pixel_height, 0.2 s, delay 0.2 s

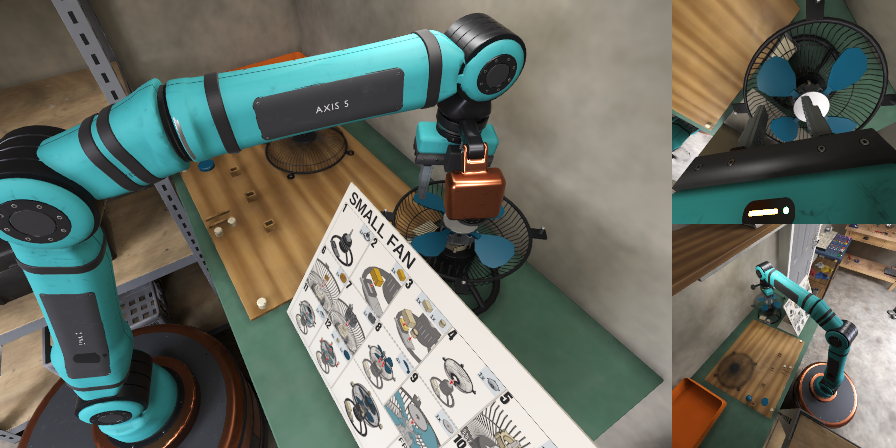R 157 432 453, -5 100 0, 100 5 -6, 48. Base. Camera 637, -3 74 67, 100 5 0

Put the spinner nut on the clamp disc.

R375170182502453499500 B500500500
